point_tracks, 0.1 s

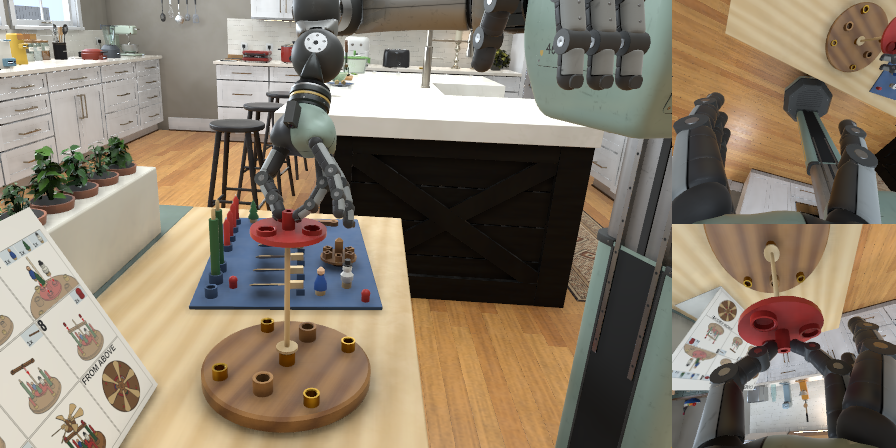R -62 -20 727, -15 96 -24, 95 7 -31, 10, tips 0 -15 144, 23 78 145, 0 13 146, -23 78 145. L 153 -128 418, -3 94 34, -27 -33 90, 126, tips 0 76 145, 23 -74 147, 0 -74 147, -23 -74 147. Base. Camera 493, 3 -94 -34
0: (303.9, 126.9, 0.756)
1: (278.6, 207.5, 0.732)
2: (299.4, 208.9, 0.722)
3: (0.000, -0.015, 0.144)
4: (0.023, 0.078, 0.145)
5: (0.000, 0.013, 0.146)
6: (-0.023, 0.078, 0.145)
10: (559.5, -121.8, 0.377)
11: (483.9, 52.7, 0.484)
12: (599.9, 63.5, 0.352)
13: (0.000, 0.076, 0.145)
14: (0.023, -0.074, 0.147)
15: (0.000, -0.074, 0.147)
16: (-0.023, -0.074, 0.147)
base: (0.000, 0.000, 0.000)

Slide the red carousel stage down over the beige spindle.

0: (302.7, 130.2, 0.760)
1: (281.9, 210.8, 0.733)
2: (295.6, 211.6, 0.727)
3: (0.000, 0.003, 0.136)
5: (0.000, -0.017, 0.130)
10: (559.5, -121.7, 0.377)
11: (483.8, 52.7, 0.484)
12: (599.8, 63.5, 0.352)
